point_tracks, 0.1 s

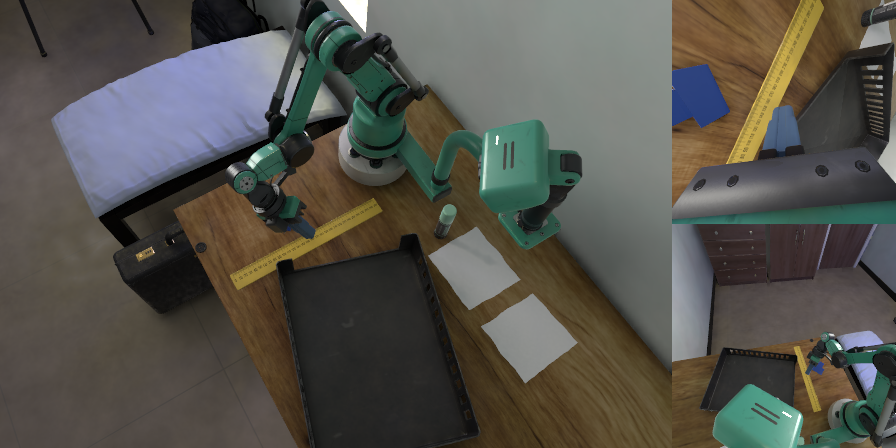R -52 14 978, 55 48 69, 80 -4 -61, 0. Camera 938, 0 -43 -91
0: (263.9, 196.4, 0.895)
1: (302.0, 230.7, 0.984)
2: (310.5, 230.4, 0.972)

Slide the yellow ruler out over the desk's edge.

0: (264.9, 197.9, 0.903)
1: (303.3, 231.9, 0.991)
2: (311.7, 231.4, 0.979)
